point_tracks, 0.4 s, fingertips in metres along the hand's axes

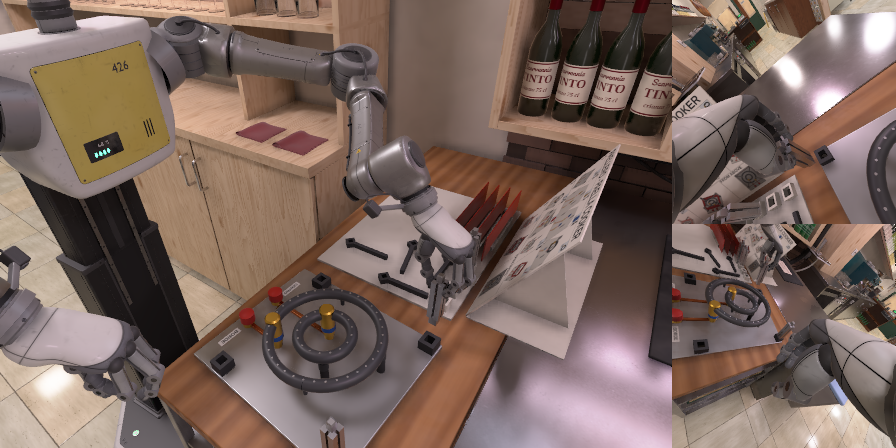R -268 205 524, 5 82 57, 100 -6 0, 32, tips 15 27 134, 26 76 135, 7 75 135, -11 43 71. L 189 109 743, 5 82 58, -77 -33 54, 19, tips 15 -32 134, 26 -67 135, 7 -67 136, -11 -47 60. Base. Camera 676, -5 -82 -58
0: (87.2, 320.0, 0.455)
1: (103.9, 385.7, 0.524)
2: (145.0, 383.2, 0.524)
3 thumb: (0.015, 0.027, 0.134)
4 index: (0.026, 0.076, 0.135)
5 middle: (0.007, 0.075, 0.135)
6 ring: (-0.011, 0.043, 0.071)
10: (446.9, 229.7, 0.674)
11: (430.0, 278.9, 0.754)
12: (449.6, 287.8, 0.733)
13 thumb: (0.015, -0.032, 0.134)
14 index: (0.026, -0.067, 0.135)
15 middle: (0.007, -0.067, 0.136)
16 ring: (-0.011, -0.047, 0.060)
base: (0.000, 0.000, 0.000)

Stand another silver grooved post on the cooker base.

0: (86.8, 319.3, 0.455)
1: (103.4, 385.1, 0.524)
2: (144.8, 382.6, 0.524)
3 thumb: (0.014, 0.026, 0.134)
4 index: (0.026, 0.076, 0.136)
5 middle: (0.007, 0.076, 0.136)
6 ring: (-0.011, 0.044, 0.071)
10: (440.2, 244.4, 0.653)
11: (427.4, 295.0, 0.729)
12: (439.8, 301.0, 0.716)
13 thumb: (0.016, -0.048, 0.129)
14 index: (0.025, -0.059, 0.132)
15 middle: (0.006, -0.058, 0.132)
